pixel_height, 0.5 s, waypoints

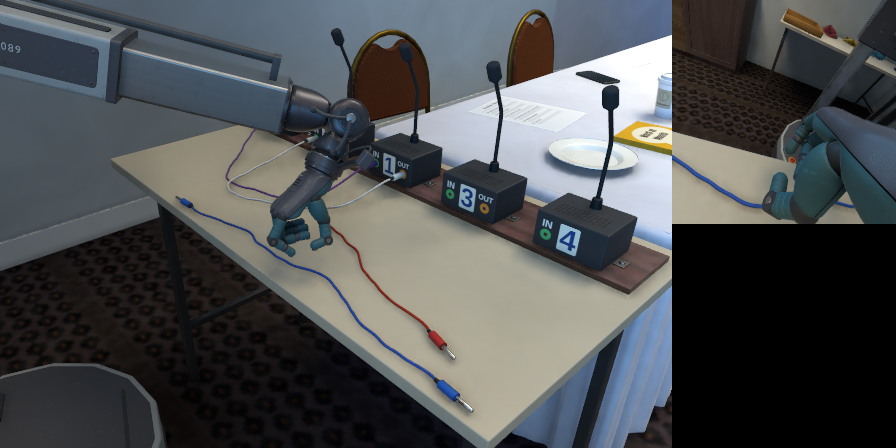R -57 497 786, 12 97 -23, -90 0 -44, 10, tips 17 27 104, 18 69 105, 6 36 87, -9 31 78, -18 32 70. Base. Camera 549, 0 49 87, 100 1 0

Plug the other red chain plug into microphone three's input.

R302254053500500500499t499500499i500500500m500500500r500500499l501500500 B522468500
